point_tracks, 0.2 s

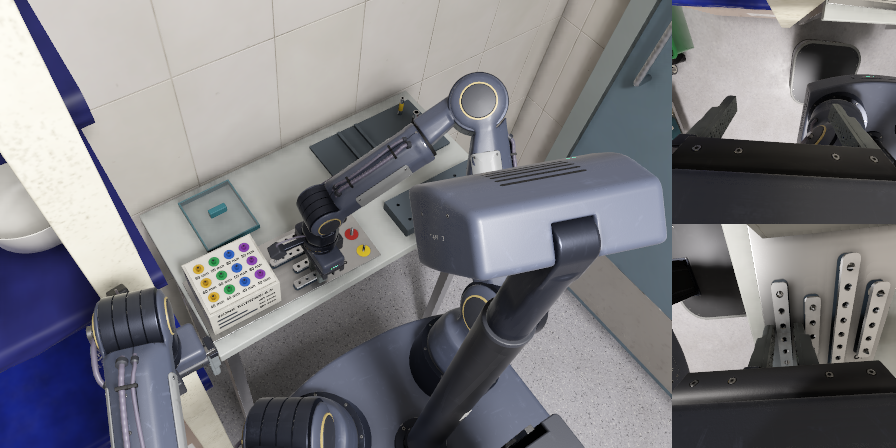R -36 96 1195, -4 54 84, -52 -73 44, 22. L -227 229 819, -4 54 84, 85 -42 31, 110. Base. Camera 1944, 4 -54 -84
0: (318.4, 239.7, 1.094)
1: (322.5, 277.7, 1.186)
2: (312.1, 261.9, 1.204)
10: (154.5, 355.9, 0.719)
11: (216.0, 363.3, 0.839)
12: (128.8, 410.0, 0.799)
base: (0.000, 0.000, 0.000)

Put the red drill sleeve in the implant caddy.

0: (321.9, 231.6, 1.086)
1: (325.6, 270.6, 1.177)
2: (315.5, 254.7, 1.196)
10: (154.7, 356.1, 0.719)
11: (216.0, 363.4, 0.839)
12: (128.8, 410.1, 0.799)
